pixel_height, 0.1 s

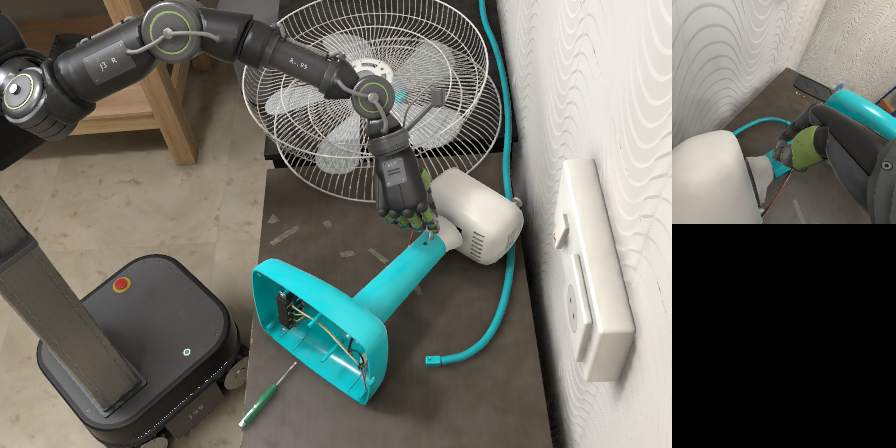R 26 966 732, 36 93 -3, -6 -1 -100, 3, tips 16 38 112, 19 65 113, 6 50 64, -12 47 57, -25 45 53. Camera 1102, -10 79 60, 99 13 0

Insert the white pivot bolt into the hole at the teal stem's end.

R431220131500500500497t502504499i501496499m500500500r500500500l499500500
